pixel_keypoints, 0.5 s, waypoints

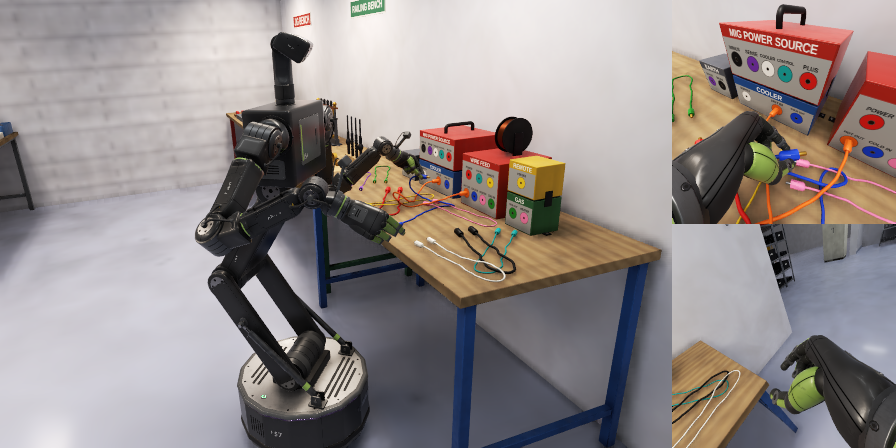R 144 13 1216, 65 38 65, 60 26 -75, 19, tips 15 23 124, 15 71 125, 6 43 74, -10 40 66, -22 39 59. L 361 -204 2054, 62 78 3, -39 34 -86, 3, tips 14 -33 124, 16 -58 125, 6 -45 62, -10 -43 56, -22 -42 51. Base. Camera 1457, -5 -94 -34

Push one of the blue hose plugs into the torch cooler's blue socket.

R527477500552504498561509502t500500500i500500500m500500499r500500499l500500500 L573407507589436532588435526t507467484i506533482m500500500r499500500l501500501 B500500500
